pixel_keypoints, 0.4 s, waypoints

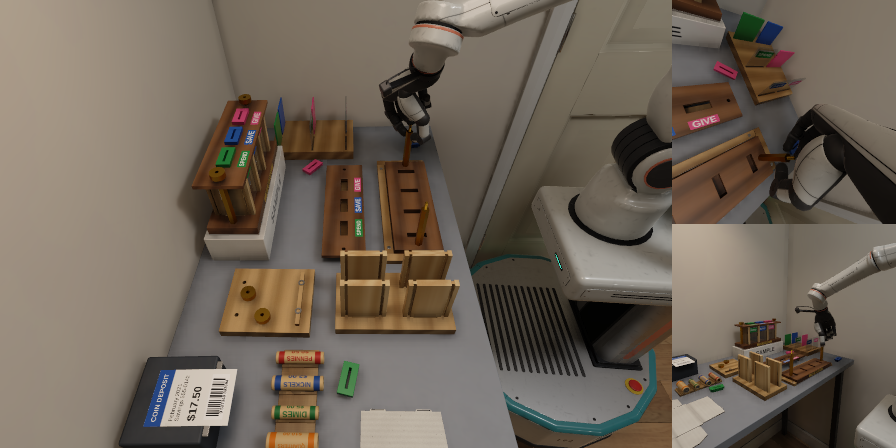R 180 -204 887, 31 70 65, -41 -51 75, 12, tips 24 43 155, 25 91 156, 9 62 105, -14 57 94, -30 55 85. Base. Camera 620, -3 -68 -73

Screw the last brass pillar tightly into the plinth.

R566308482578371507566370496t500500500i500500500m500500500r500500500l500500500 B500500500
